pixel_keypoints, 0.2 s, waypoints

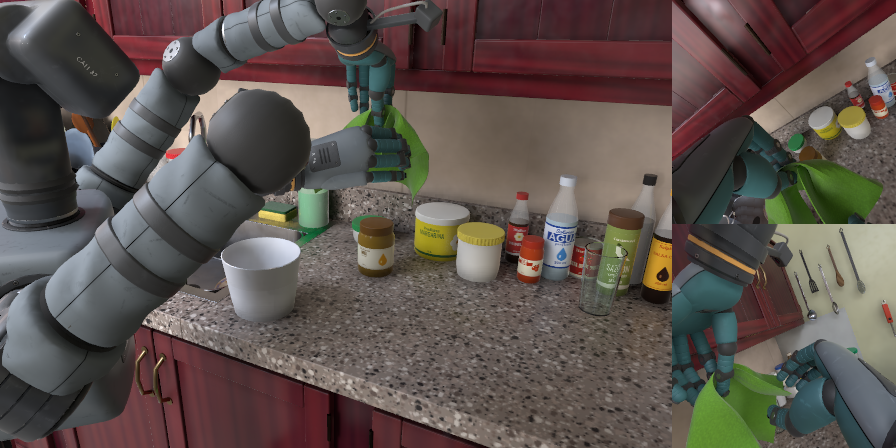R 69 -101 744, 65 0 76, 74 -25 -62, 32, tips 15 23 124, 21 70 126, 4 70 126, -12 71 122, -28 73 109. L 69 -168 802, 9 81 57, -31 57 -76, 0, tips 15 -36 126, 23 -50 126, 4 -51 127, -13 -48 122, -27 -49 109. Camera 1448, 0 -93 -36

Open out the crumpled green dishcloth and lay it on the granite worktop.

R493378499532403501563383497t500500500i500500500m500500500r500500500l500500500 L540218500t502483494i498509497m501506497r500500500l500500500
